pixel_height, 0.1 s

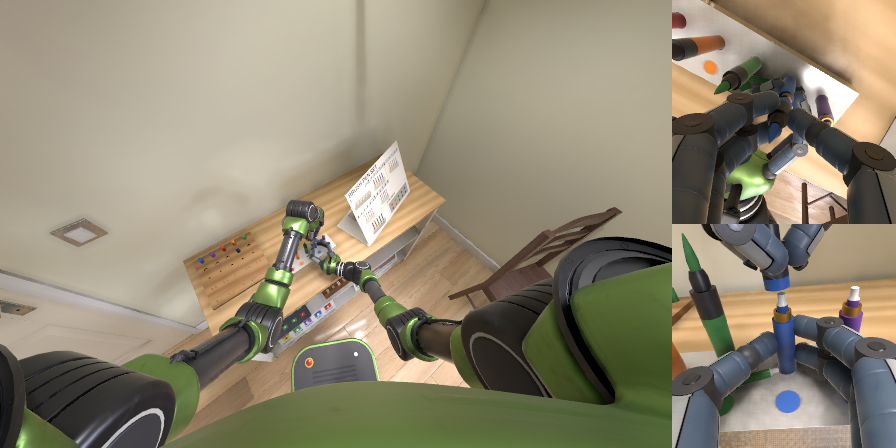R -88 874 453, -59 10 80, 81 -1 59, 8, tips 0 -12 144, 12 13 146, -12 13 146. L -91 809 461, -7 99 -9, 51 11 86, 3, tips 0 10 144, 12 -12 146, -12 -8 146. Base. Camera 939, 0 84 54, 100 0 0

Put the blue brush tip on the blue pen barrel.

R315244065500500500492t500524487i500480491m500482491 L314235127500500505497t500490496i500511495m500507497 B500500500
